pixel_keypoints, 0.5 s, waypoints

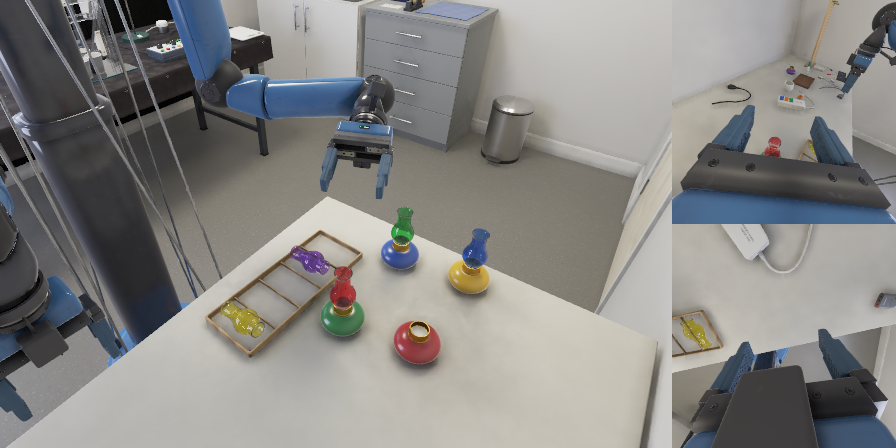R -324 181 506, 0 77 64, -65 49 -58, 94. L 26 -63 676, -22 80 -55, -97 -15 17, 79. Base. Camera 654, 0 -77 -64

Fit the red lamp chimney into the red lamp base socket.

R221700623 L526427573 B500500500
